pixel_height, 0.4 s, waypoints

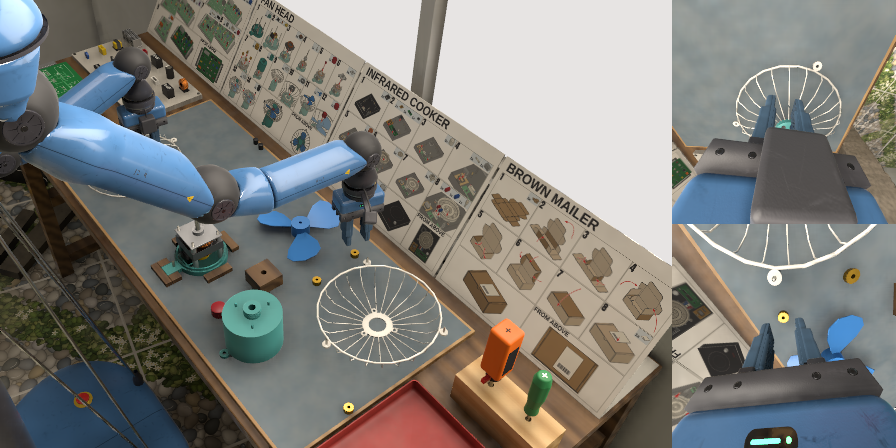R 76 1053 1053, 0 100 0, -92 0 -39, 31. L -395 1026 1285, 0 100 0, -86 0 -51, 24. Base. Camera 1131, 2 70 72, 100 -3 0

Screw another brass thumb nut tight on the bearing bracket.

R355237070 L149152097500501500500 B500500500
